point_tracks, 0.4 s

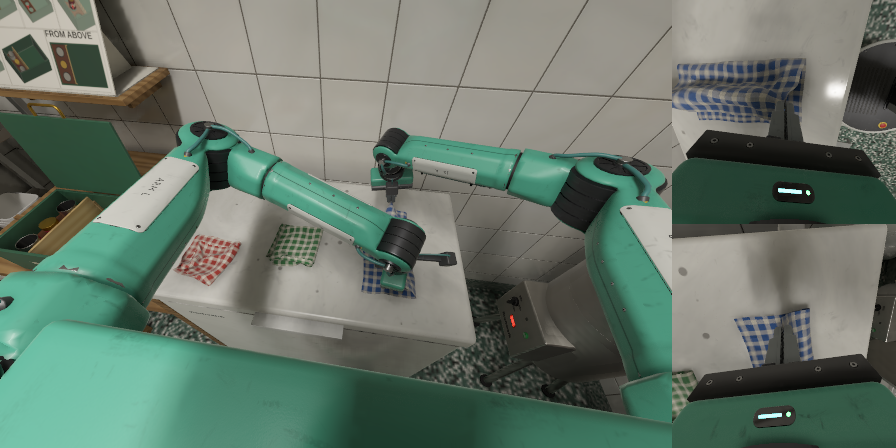R 170 -81 772, 18 48 86, 98 -4 -19, 2. L 146 122 610, 18 42 89, -29 89 -36, 2. Base. Head 9 52. Camera 654, 0 -62 -79
0: (390.4, 171.5, 0.669)
1: (386.4, 197.1, 0.774)
2: (393.7, 196.6, 0.770)
10: (396.5, 258.8, 0.503)
11: (393.8, 277.3, 0.606)
12: (395.6, 268.8, 0.613)
base: (0.000, 0.000, 0.000)
head: (0.150, 0.901)

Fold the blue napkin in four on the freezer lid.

0: (375.4, 178.9, 0.691)
1: (376.9, 202.5, 0.795)
2: (384.2, 201.5, 0.789)
10: (379.2, 265.0, 0.525)
11: (384.2, 281.9, 0.626)
12: (385.8, 273.0, 0.634)
